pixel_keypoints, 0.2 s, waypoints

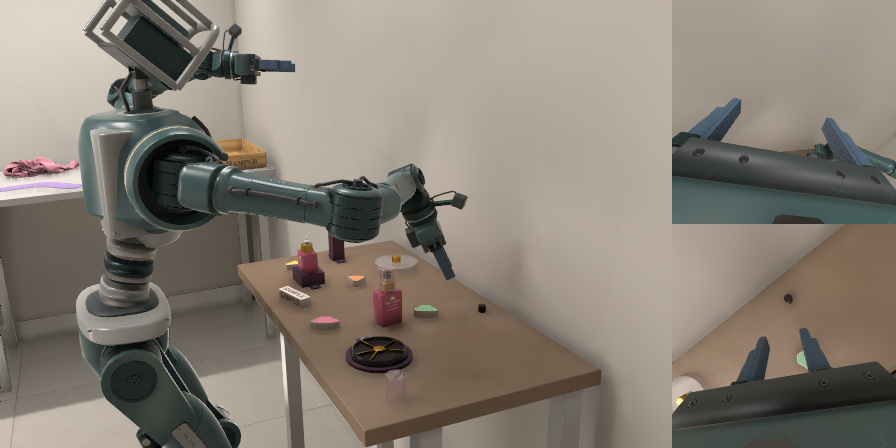R 232 92 1433, 44 84 30, -2 35 -94, 42. L -114 -378 1646, 100 3 -1, -2 17 -98, 110. Base. Camera 595, -4 -96 -28

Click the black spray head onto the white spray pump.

R604518490626578491634596490 L402262500 B500500500
